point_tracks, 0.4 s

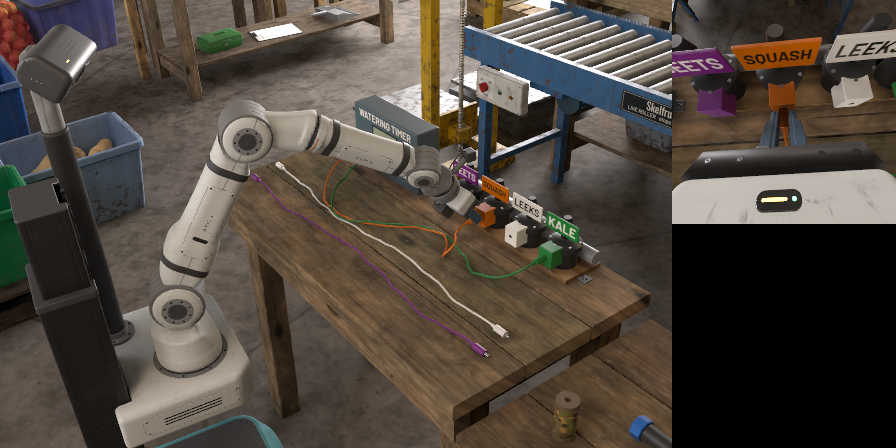R 306 -17 1716, 58 44 69, 54 42 -73, 13. Base. Camera 1834, -7 -84 -54
0: (446.2, 190.1, 1.633)
1: (466.9, 212.4, 1.727)
2: (476.7, 218.4, 1.704)
base: (0.000, 0.000, 0.000)

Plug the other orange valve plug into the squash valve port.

0: (445.1, 191.0, 1.633)
1: (463.1, 210.9, 1.735)
2: (479.8, 220.9, 1.695)
